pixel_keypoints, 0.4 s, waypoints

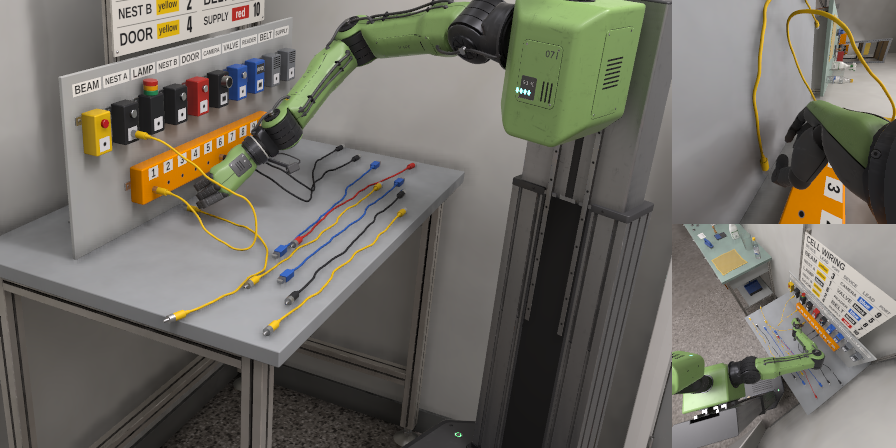R -278 -51 1671, -74 42 52, -30 49 -82, 12, tips 17 28 106, 17 67 108, 6 43 74, -10 40 66. Base. Camera 676, 6 -92 -40

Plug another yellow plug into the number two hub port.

R395422512364463513356468516t500500500i500500500m500501499r500500500 B500500500
